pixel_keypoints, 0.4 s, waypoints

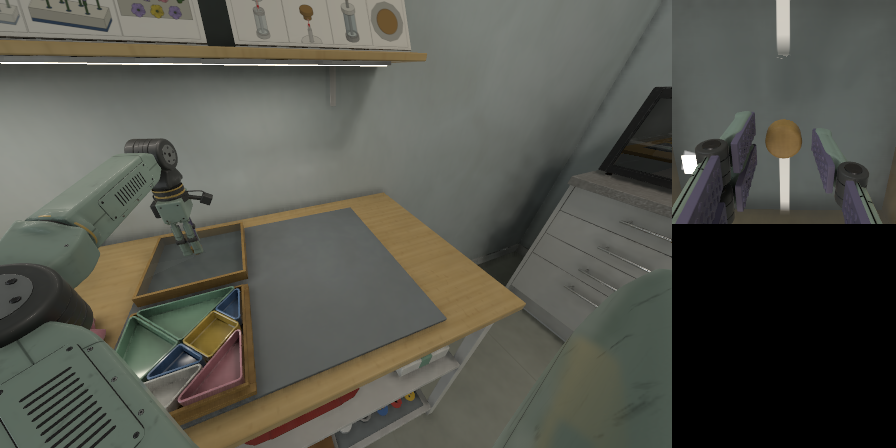R -399 53 627, 0 83 56, -36 -52 77, 42. Base. Camera 472, 0 -83 -56

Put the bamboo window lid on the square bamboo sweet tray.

R342478512358543512361523511 B500500500
